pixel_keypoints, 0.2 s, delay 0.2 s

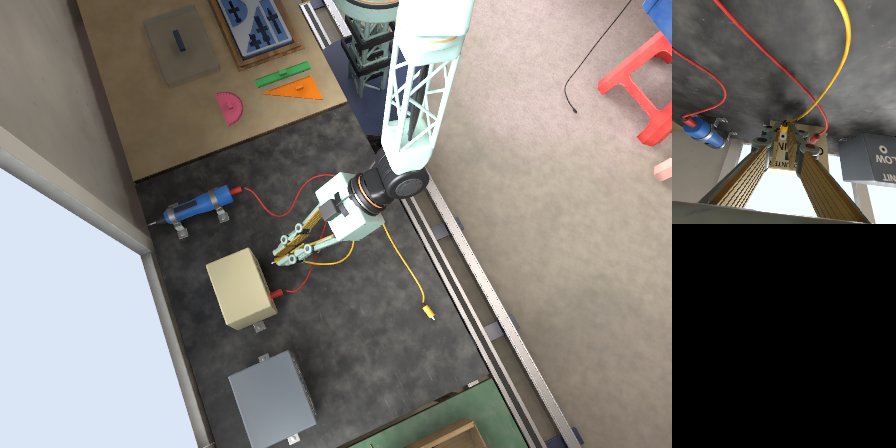R -113 68 1018, -70 51 50, 40 86 -31, 13. Camera 1045, 0 -33 -94

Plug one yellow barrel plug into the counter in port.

R476510496439544494442554498
